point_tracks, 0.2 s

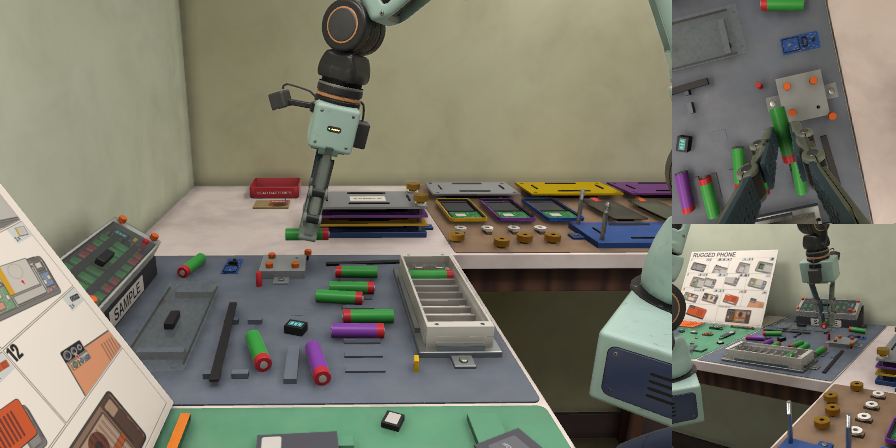R -39 0 783, -23 92 32, -5 -34 94, 18. Base. Camera 1146, 0 -95 -30
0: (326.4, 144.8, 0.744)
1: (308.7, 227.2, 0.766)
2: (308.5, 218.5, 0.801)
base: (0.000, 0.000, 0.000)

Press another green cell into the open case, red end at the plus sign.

0: (360.5, 144.7, 0.730)
1: (342.3, 228.2, 0.753)
2: (341.3, 221.0, 0.783)
